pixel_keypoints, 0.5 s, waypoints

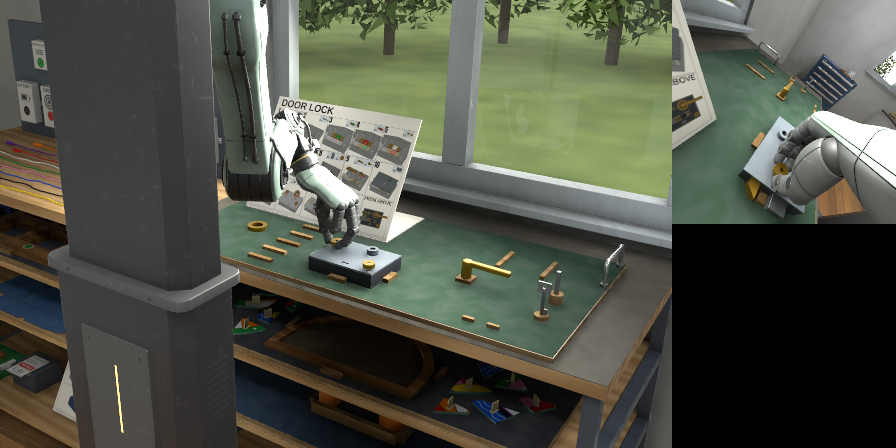R 2 31 1730, 0 93 37, 84 21 -51, 15, tips 19 37 148, 30 71 150, 8 71 150, -13 51 68. Base. Camera 735, 1 -93 -37

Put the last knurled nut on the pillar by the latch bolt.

R500442501496518499503521503t503510498i499493498m500493498r500500500 B500500500
